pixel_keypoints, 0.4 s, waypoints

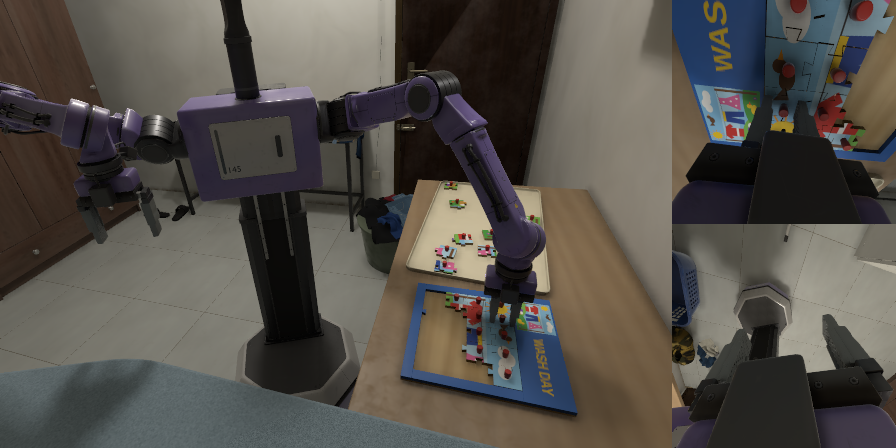R -410 15 736, 7 86 50, -99 13 -9, 94. L 372 208 831, 8 86 50, -93 -12 35, 30. Base. Camera 649, -7 -86 -50

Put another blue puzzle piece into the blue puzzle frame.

R270426500 L672553497652616495675620500 B500500500
